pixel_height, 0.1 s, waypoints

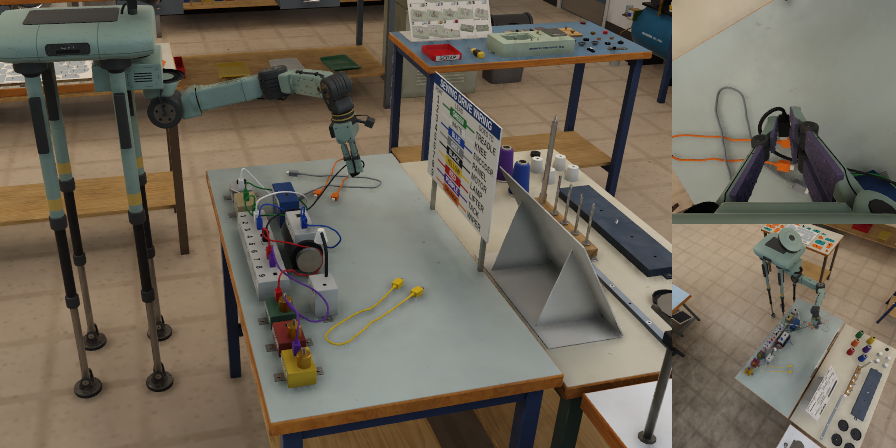R 69 944 2052, 24 97 0, -21 5 -98, 14. Base. Camera 1060, 1 49 87, 100 -1 0

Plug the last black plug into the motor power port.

R345168128485521496494 B499499500
